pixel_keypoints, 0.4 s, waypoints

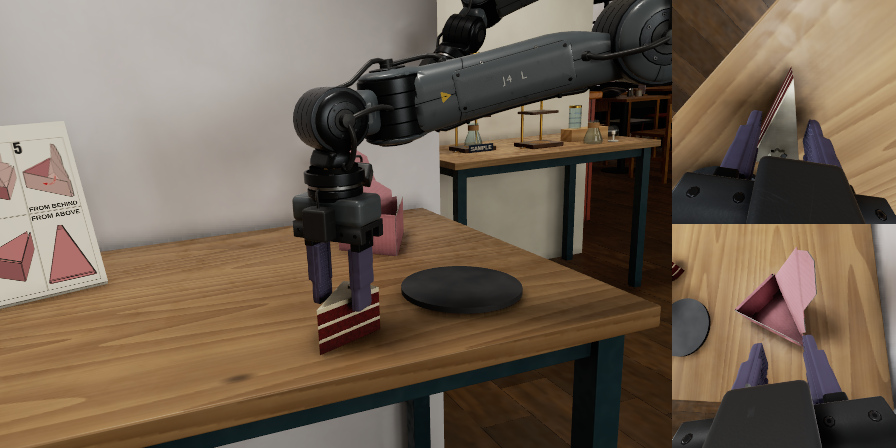R 155 -201 1115, -49 86 -14, -44 -10 89, 39. L 7 85 688, 6 97 25, -82 -9 56, 45. Base. Camera 306, -6 -97 -24

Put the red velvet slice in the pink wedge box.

R606269500 L499459500484598498526610502 B500500500
